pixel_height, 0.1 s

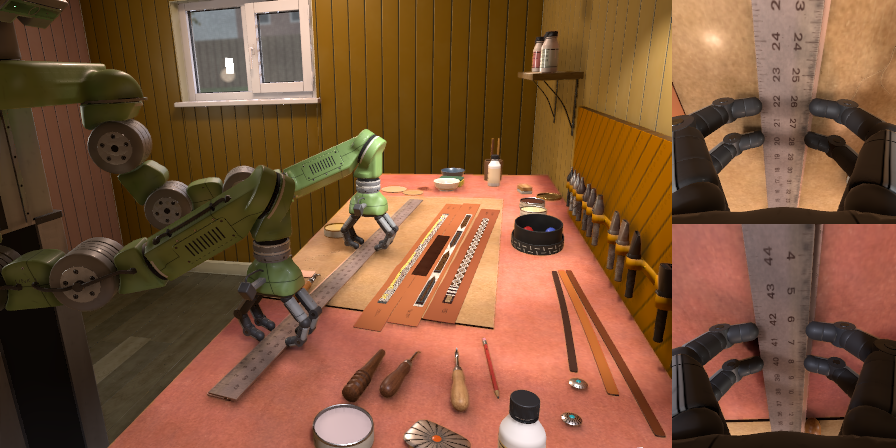R -114 427 746, 0 100 0, -92 1 39, 40, tips 18 -29 131, 18 27 130, -18 27 130, -18 -29 131. L 67 425 1177, 0 100 0, -92 0 39, 40, tips 19 29 132, 18 -27 131, -18 -27 132, -18 29 131. Camera 433, -1 29 96, 100 4 0

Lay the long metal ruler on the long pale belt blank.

R279337007500500500496i500499500m500499500r500501500 L368247008500500500496i500501500m500501500r500499500
